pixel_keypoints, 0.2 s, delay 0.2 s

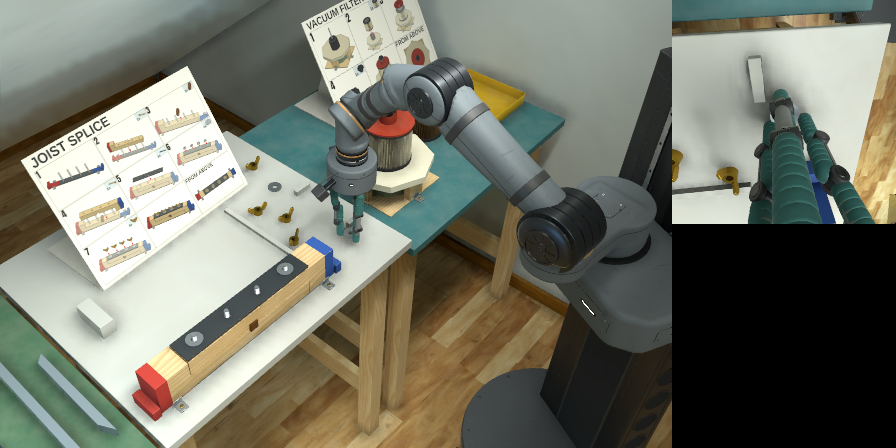R 32 12 1563, 0 73 69, 100 3 -4, 29. Base. Camera 1107, -1 -73 -69

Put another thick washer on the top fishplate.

R499429453490495455509495455 B500500500
